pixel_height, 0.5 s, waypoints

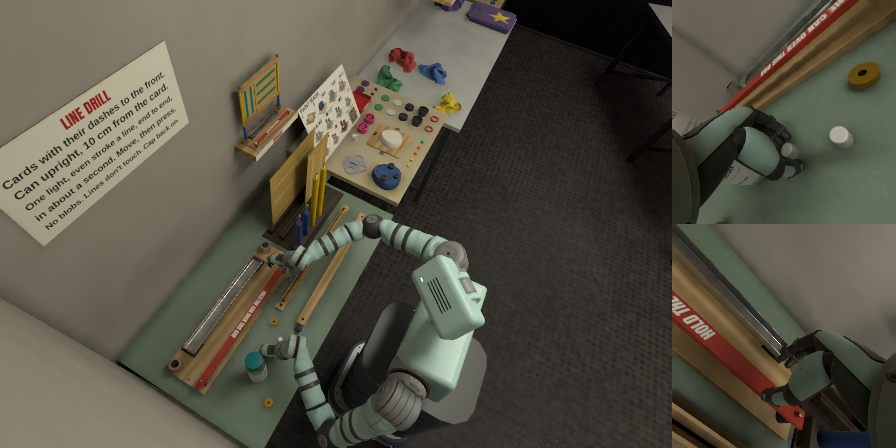R -101 1383 666, -2 100 2, -88 -3 48, 43, tips 12 11 105, 17 67 106, 3 66 105. L -103 1468 352, 0 100 0, 100 0 -6, 31, tips 13 -18 104, 18 -62 105, 4 -62 105. Base. Camera 1481, 8 84 54, 100 -10 0

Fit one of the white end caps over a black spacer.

R276267098t500500500i500500500m500500500 L269353013500500500487t500494500i500509500m500509500 B500500500
